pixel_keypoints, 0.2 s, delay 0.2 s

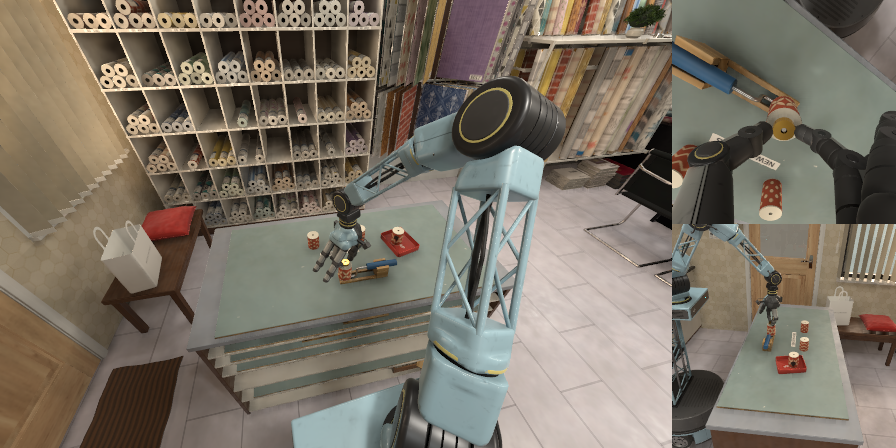R 36 137 963, -2 78 62, -76 40 -52, 27, tips 0 -27 176, 30 119 162, 0 24 178, -30 118 163. Base. Camera 1692, 0 -76 -64

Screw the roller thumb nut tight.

R510518502512549498505555506t500500500i500499501m500497499r500502498 B500500500
